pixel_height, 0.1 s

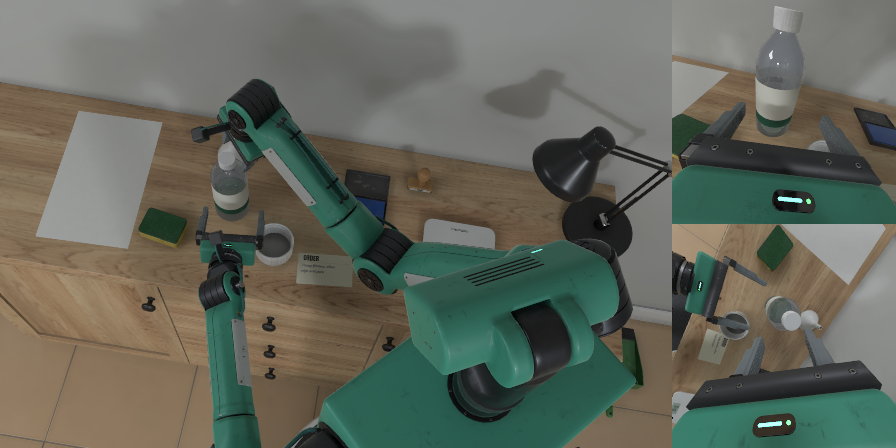R -106 1180 743, -19 97 15, -55 -23 80, 60. L -118 1348 688, 3 27 96, 100 1 -3, 110. Camera 1456, 7 89 45, 100 -8 0

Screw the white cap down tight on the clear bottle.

R240152286506500508500 L233221109500500500500
